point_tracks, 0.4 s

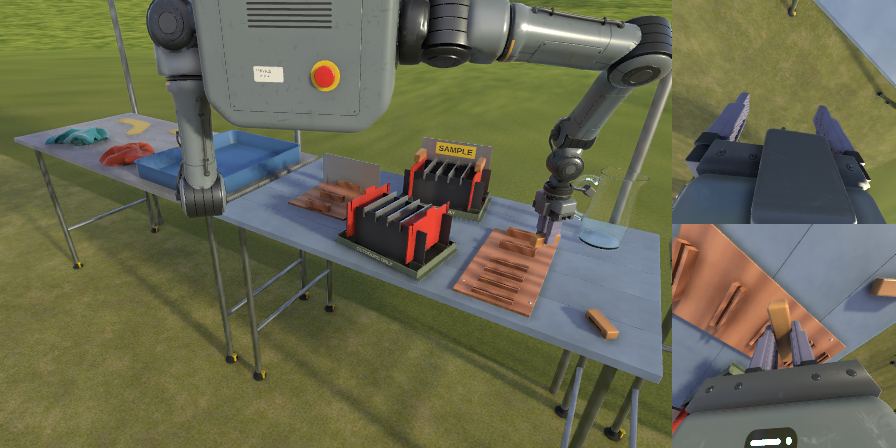R 573 35 1137, 1 88 47, 30 45 -84, 22. L -414 -84 1306, 0 88 48, 99 8 -15, 94. Base. Camera 1592, 0 -88 -48
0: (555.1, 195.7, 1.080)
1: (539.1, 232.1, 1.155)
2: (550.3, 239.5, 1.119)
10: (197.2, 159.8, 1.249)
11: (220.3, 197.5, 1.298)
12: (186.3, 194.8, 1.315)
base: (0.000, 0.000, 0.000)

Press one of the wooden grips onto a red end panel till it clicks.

0: (521.7, 176.7, 1.081)
1: (510.0, 216.1, 1.146)
2: (515.4, 219.2, 1.130)
10: (197.1, 159.8, 1.249)
11: (220.3, 197.5, 1.298)
12: (186.2, 194.8, 1.315)
